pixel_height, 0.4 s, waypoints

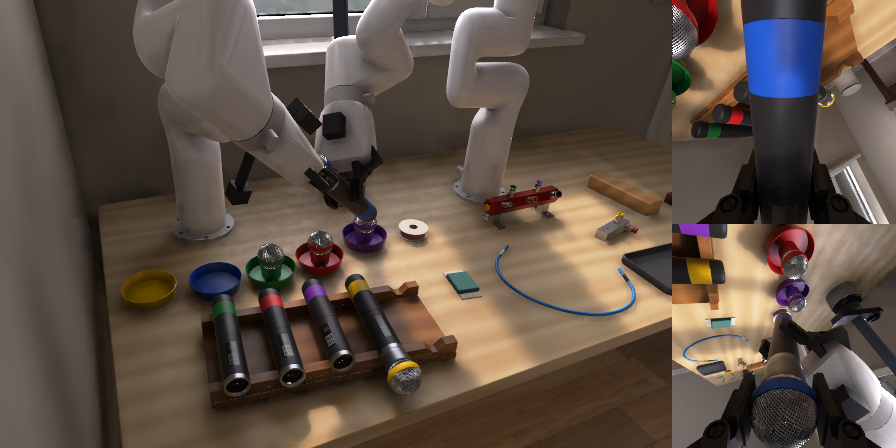R -20 330 697, 44 68 59, -56 -31 77, 46. L 28 401 761, 0 67 -74, 90 -33 -30, 34. Camera 585, 2 52 85, 100 -4 0

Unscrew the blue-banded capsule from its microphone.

R313168255449423433491 L343191185500500500466
